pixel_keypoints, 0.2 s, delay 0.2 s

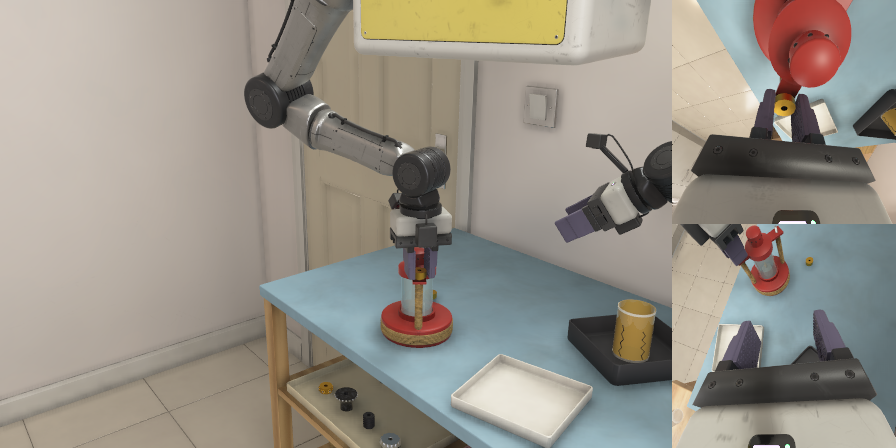R 389 -3 1063, -69 42 59, 51 -30 80, 66. L 145 77 1117, 2 94 33, 99 -6 11, 23. Base. Camera 598, -3 -94 -33

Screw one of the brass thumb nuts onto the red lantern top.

R804447501 L583466503590569490574561516 B500500500
